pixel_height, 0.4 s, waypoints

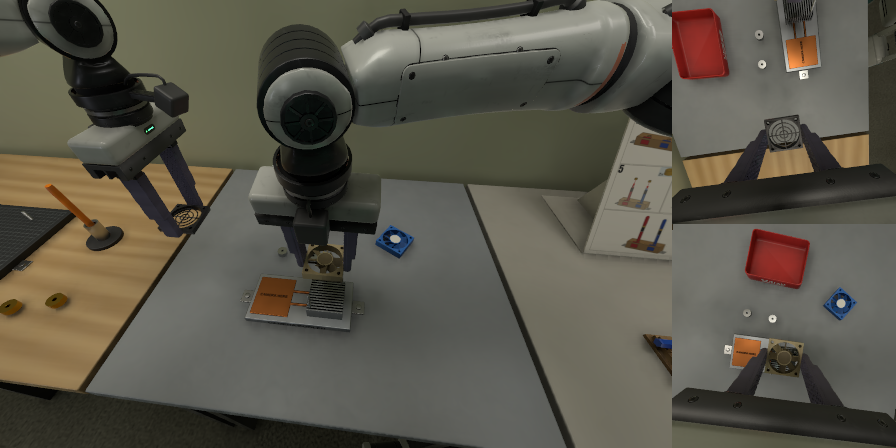R -17 316 231, 2 98 17, 99 0 -12, 59. L -258 296 309, 0 100 0, -12 0 -99, 59. Base. Head -4 46. Camera 428, 0 72 70, 100 0 0

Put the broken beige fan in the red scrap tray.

R322202087501505500490 L182214132500500500490
